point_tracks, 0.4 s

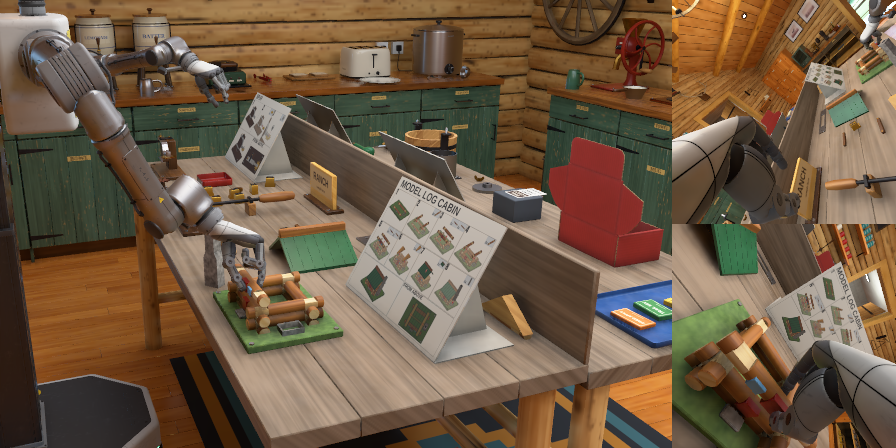R -185 128 1606, 20 98 -6, 92 -17 36, 11, tips 15 31 134, 17 69 136, 7 48 68, -12 47 60. L -371 -392 2370, 41 87 29, -75 13 65, 20, tips 14 -25 134, 16 -76 135, 7 -47 80, -11 -43 71. Base. Camera 729, 0 -95 -32
0: (239.1, 228.0, 1.614)
1: (242.9, 283.5, 1.601)
2: (256.7, 280.7, 1.612)
3: (0.015, 0.031, 0.134)
4: (0.017, 0.069, 0.136)
5: (0.007, 0.048, 0.068)
6: (-0.012, 0.047, 0.060)
10: (201.9, 65.6, 2.335)
11: (215.1, 101.9, 2.383)
12: (223.2, 98.9, 2.357)
13: (0.014, -0.025, 0.134)
14: (0.016, -0.076, 0.135)
15: (0.007, -0.047, 0.080)
16: (-0.011, -0.043, 0.071)
base: (0.000, 0.000, 0.000)

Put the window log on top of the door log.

0: (238.7, 227.8, 1.616)
1: (245.0, 282.8, 1.605)
2: (253.8, 281.0, 1.612)
3: (0.016, 0.048, 0.129)
4: (0.019, 0.051, 0.130)
6: (-0.011, 0.046, 0.060)
10: (201.9, 65.6, 2.335)
11: (215.1, 101.9, 2.383)
12: (223.2, 98.8, 2.357)
13: (0.015, -0.026, 0.134)
